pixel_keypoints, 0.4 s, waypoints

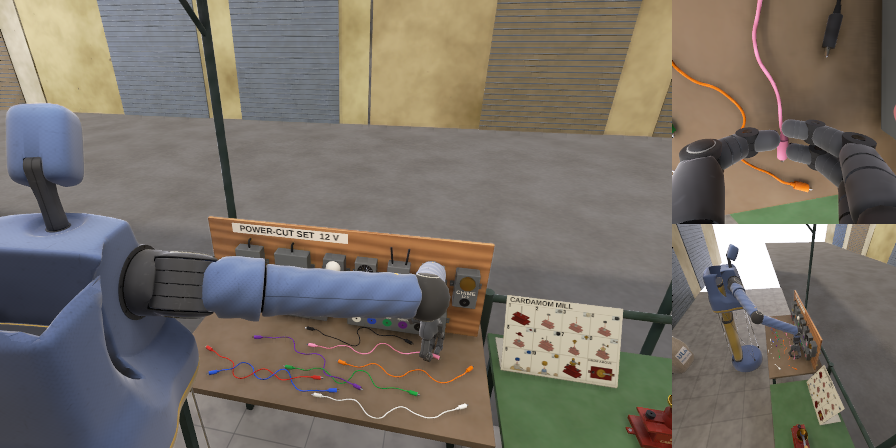R 367 503 1559, 14 92 37, 58 -37 73, 4, tips 0 -16 159, 15 7 160, -15 14 160. Base. Camera 1197, -1 -89 -46

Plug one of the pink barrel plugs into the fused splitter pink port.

R589638478593679480593676476t500505498i500496498m500495498 B500500500
